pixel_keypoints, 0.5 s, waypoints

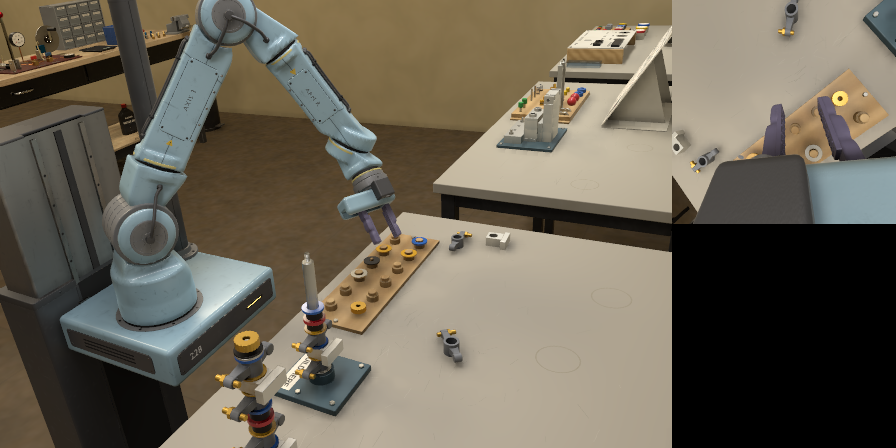R 107 13 1166, 40 89 -21, -86 29 -43, 34. Base. Camera 666, -9 -90 -43

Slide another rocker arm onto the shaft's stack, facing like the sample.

R557422611597477640589492628
